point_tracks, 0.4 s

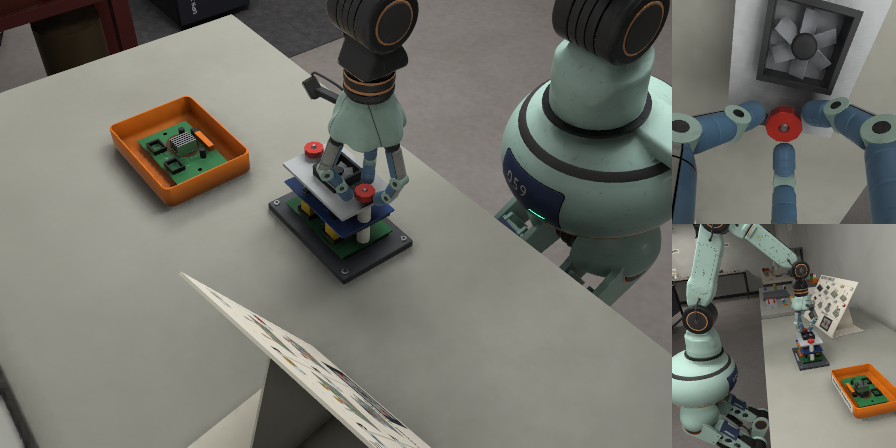R 38 -48 920, 0 71 70, 94 -23 24, 32, tips 0 -24 146, 21 12 146, -21 12 146. Base. Camera 732, 0 -71 -70
0: (366.9, 110.3, 0.836)
1: (345.1, 190.5, 0.914)
2: (382.3, 181.8, 0.926)
3: (0.000, -0.024, 0.146)
4: (0.021, 0.012, 0.146)
5: (-0.021, 0.012, 0.146)
base: (0.000, 0.000, 0.000)

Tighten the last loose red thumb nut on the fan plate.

0: (367.1, 110.6, 0.836)
1: (353.1, 188.8, 0.916)
2: (374.9, 183.8, 0.924)
3: (0.000, -0.020, 0.146)
4: (0.017, 0.010, 0.146)
5: (-0.016, 0.009, 0.146)
